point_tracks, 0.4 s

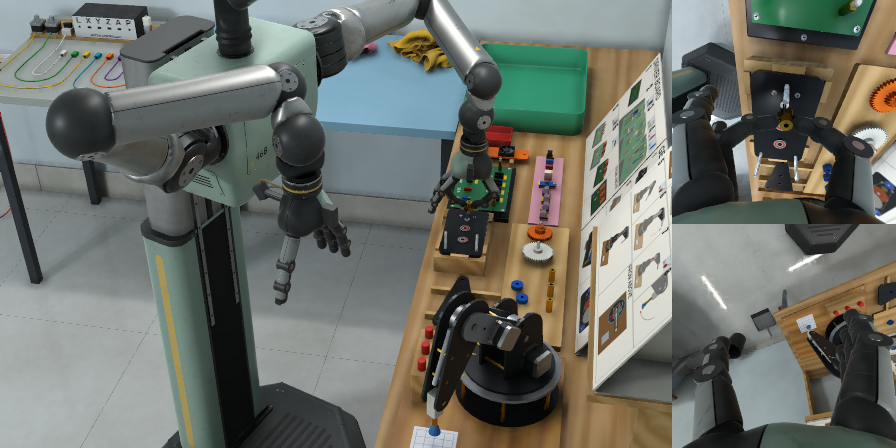R -43 69 1568, 4 82 57, 54 -50 68, 126, tips 0 -75 145, 23 74 147, 0 74 147, -23 74 147. L 298 -40 2259, 0 82 57, 98 11 -16, 14, tips 0 18 130, 23 -79 144, 0 -13 131, -23 -79 145. Camera 1353, -4 -82 -57
0: (302.8, 203.6, 1.500)
1: (280.8, 292.6, 1.518)
2: (332.4, 243.4, 1.618)
3: (0.000, -0.075, 0.145)
4: (0.023, 0.074, 0.147)
5: (0.000, 0.074, 0.147)
6: (-0.023, 0.074, 0.147)
10: (471.2, 159.7, 2.191)
11: (474.4, 206.2, 2.256)
12: (459.4, 204.5, 2.261)
13: (0.000, 0.018, 0.130)
14: (0.023, -0.079, 0.144)
15: (0.000, -0.013, 0.131)
16: (-0.023, -0.079, 0.145)

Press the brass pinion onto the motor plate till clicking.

0: (302.9, 203.7, 1.500)
1: (280.9, 292.8, 1.518)
2: (332.5, 243.5, 1.618)
10: (470.1, 162.6, 2.196)
11: (470.3, 208.5, 2.262)
12: (461.4, 207.5, 2.265)
13: (0.000, 0.002, 0.119)
14: (0.023, -0.078, 0.145)
15: (0.000, 0.010, 0.114)
16: (-0.023, -0.078, 0.145)
